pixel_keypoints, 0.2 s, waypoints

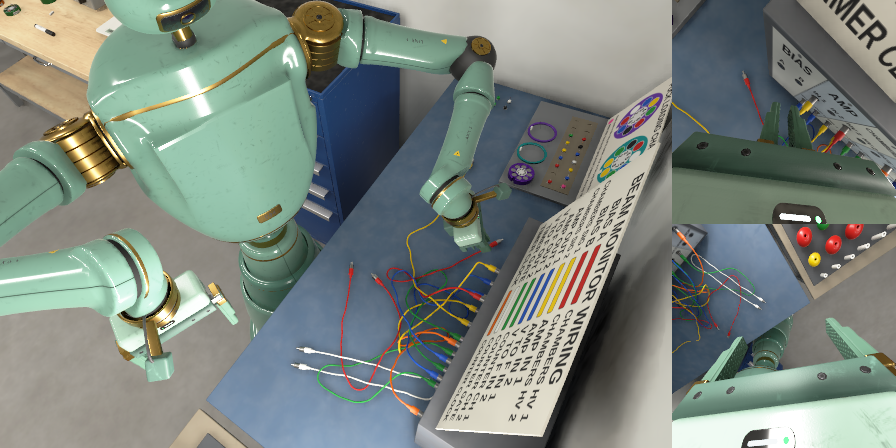R -205 165 630, 11 56 82, -83 51 -23, 110. L 317 40 938, 57 49 66, -8 83 -55, 13. Base. Camera 993, -11 -56 -82

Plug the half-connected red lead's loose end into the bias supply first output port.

R320620500 L629480536650522542647511534
